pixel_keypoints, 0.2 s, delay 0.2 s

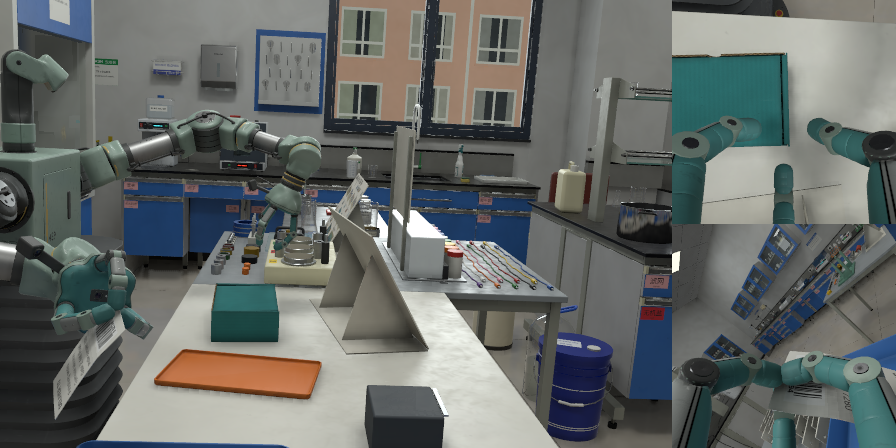R -229 93 710, 52 12 -85, -17 98 3, 0, tips 0 -9 131, 7 1 132, -6 4 133. L -177 41 1726, -42 90 12, -54 -36 76, 46, tips 0 31 147, 27 -15 146, -26 -16 147. Base. Camera 1389, 5 -98 -17

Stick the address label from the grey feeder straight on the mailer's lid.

R324587580378561619382585618t500504497i491498494m507493493 L449459500423514502437531498t500500500i501500500m500500500 B500500500
